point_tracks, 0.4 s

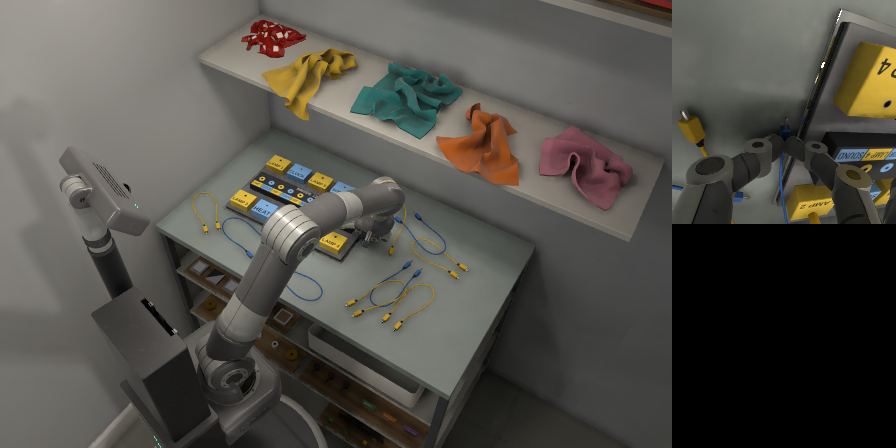R 99 32 1794, -12 38 92, -91 -42 6, 0, tips 0 -12 175, 30 125 157, 0 10 177, -30 125 157. Base. Camera 1381, 0 -67 -74
0: (373.9, 218.3, 1.684)
1: (370.0, 234.6, 1.794)
2: (364.0, 231.9, 1.795)
3: (0.000, -0.012, 0.175)
4: (0.030, 0.125, 0.157)
5: (0.000, 0.010, 0.177)
6: (-0.030, 0.125, 0.157)
base: (0.000, 0.000, 0.000)

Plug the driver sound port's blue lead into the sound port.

0: (375.9, 219.4, 1.681)
1: (373.7, 236.4, 1.790)
2: (367.7, 233.9, 1.791)
3: (0.000, -0.011, 0.175)
5: (0.000, 0.003, 0.175)
